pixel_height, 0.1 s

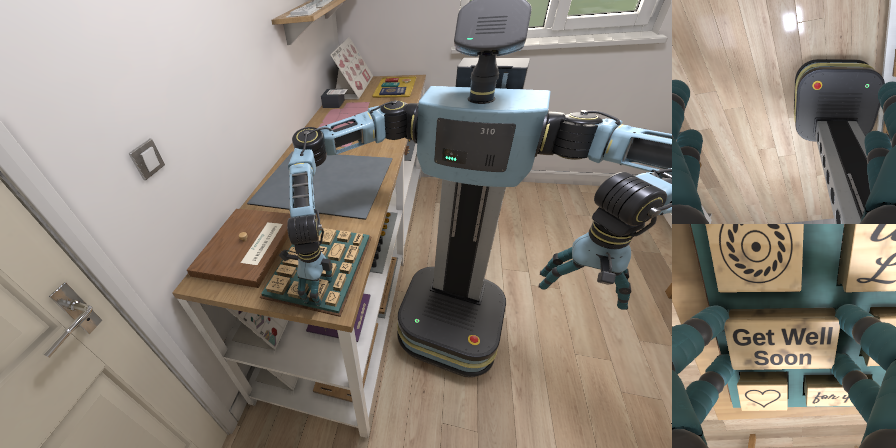R -144 744 621, 0 100 0, 34 0 94, 65, tips 18 -41 131, 19 39 131, -19 40 131, -19 -41 131. L 427 596 447, 0 100 0, -89 0 46, 112, tips 19 66 131, 19 -66 131, -19 -66 131, -19 66 131. Base. Camera 777, -8 64 77, 99 12 0

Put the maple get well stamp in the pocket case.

R317287033500500500503t500498500i500502500m500502500r500498500 L581286180 B500500500
